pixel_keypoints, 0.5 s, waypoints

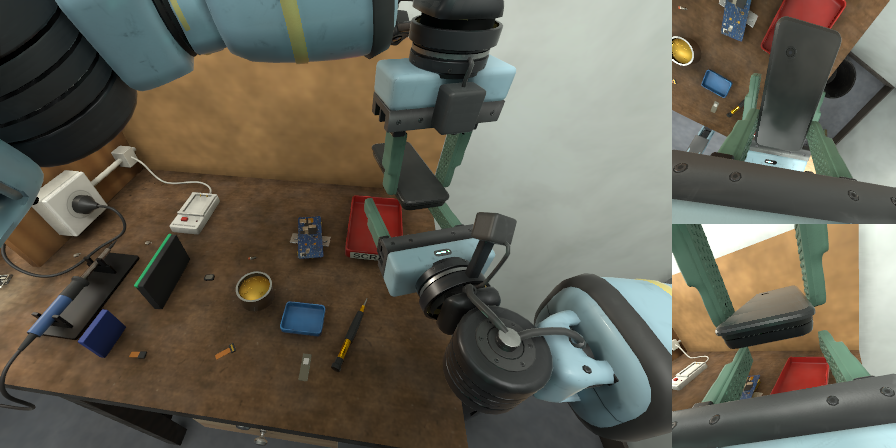R 88 -26 396, -21 -68 70, 98 -15 15, 76. L 94 -53 338, 0 71 70, 98 -15 16, 55. Base. Head 8 45. Camera 409, 0 -71 -71

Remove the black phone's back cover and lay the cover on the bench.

R605578503530478499596463501 L604278526604434516553445523 B500500500
